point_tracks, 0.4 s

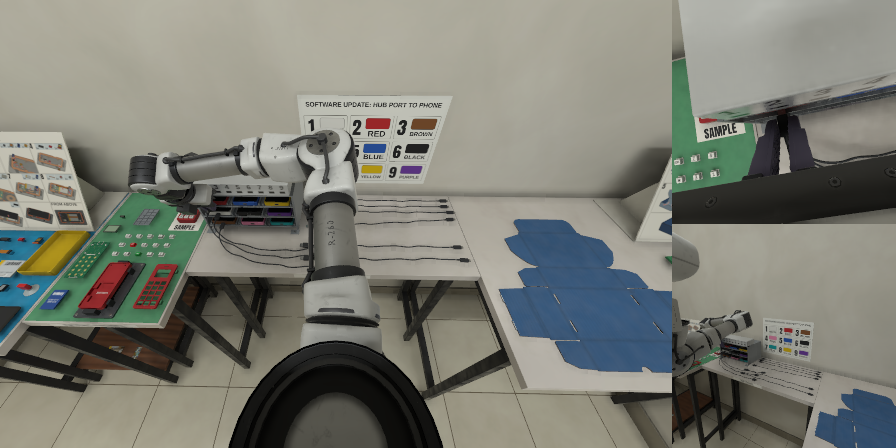R -364 -51 702, 1 20 98, 100 1 -1, 11. Base. Head 0 49. Camera 619, 0 -66 -75
0: (182.0, 191.6, 0.584)
1: (202.5, 205.2, 0.702)
2: (213.2, 205.3, 0.702)
base: (0.000, 0.000, 0.000)
head: (-0.002, 0.850)

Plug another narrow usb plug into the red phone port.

0: (183.3, 189.4, 0.590)
1: (205.3, 203.2, 0.708)
2: (212.2, 203.3, 0.707)
head: (-0.004, 0.850)
